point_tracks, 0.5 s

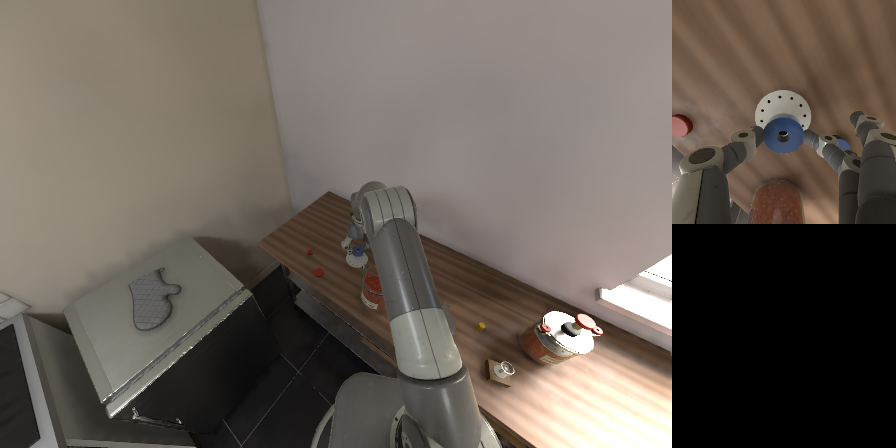R 103 116 1041, 0 72 70, 95 -21 22, 49, tips 0 -38 176, 30 95 176, 0 34 178, -30 96 176. Base. Camera 883, 0 -72 -69
0: (359.2, 229.9, 0.958)
1: (350.3, 249.7, 1.034)
2: (364.1, 246.2, 1.049)
3: (0.000, -0.038, 0.176)
4: (0.030, 0.095, 0.176)
5: (0.000, 0.034, 0.178)
6: (-0.030, 0.096, 0.176)
base: (0.000, 0.000, 0.000)

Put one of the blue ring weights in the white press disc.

0: (358.4, 236.8, 0.988)
1: (351.3, 255.1, 1.066)
2: (361.8, 252.4, 1.078)
3: (0.000, -0.027, 0.173)
5: (0.000, 0.017, 0.173)
